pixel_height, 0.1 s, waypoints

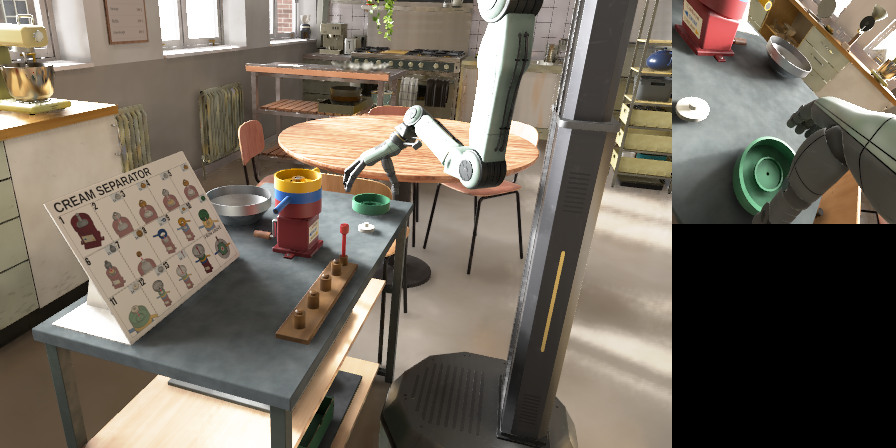R 130 527 1586, -4 100 0, -100 -4 -2, 115, tips 19 -21 144, 27 133 144, 5 134 146, -16 134 141. Base. Camera 599, 1 38 93, 100 -3 0

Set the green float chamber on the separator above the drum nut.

R371192060500500500499t500499499i500501499m500501499r500501500 B500500500
